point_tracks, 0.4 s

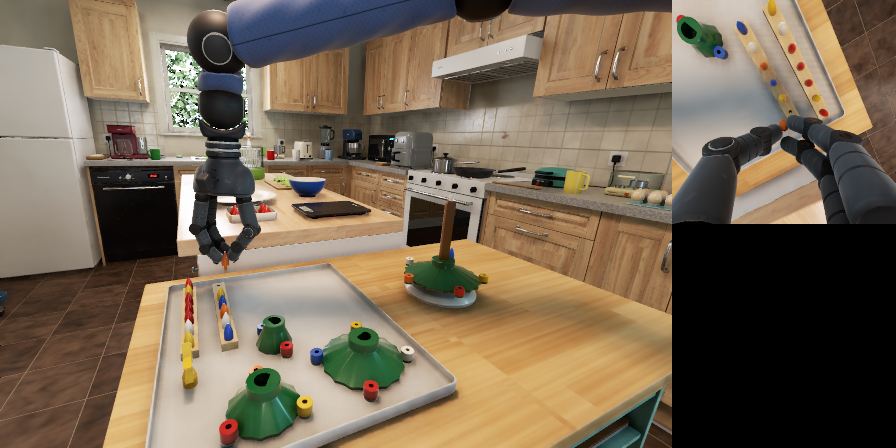R -212 51 606, -6 97 25, -99 -10 13, 0, tips 0 -13 177, 15 12 179, -15 6 177. Base. Camera 318, 3 -96 -26
0: (223.8, 188.0, 0.575)
1: (230.6, 250.0, 0.605)
2: (220.9, 248.9, 0.607)
3: (0.000, -0.013, 0.177)
4: (0.015, 0.012, 0.179)
5: (-0.015, 0.006, 0.177)
base: (0.000, 0.000, 0.000)

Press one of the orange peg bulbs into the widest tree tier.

0: (277.1, 182.2, 0.581)
1: (282.4, 243.3, 0.613)
2: (272.1, 243.2, 0.611)
3: (0.000, -0.008, 0.174)
4: (0.015, 0.005, 0.176)
5: (-0.015, 0.006, 0.176)
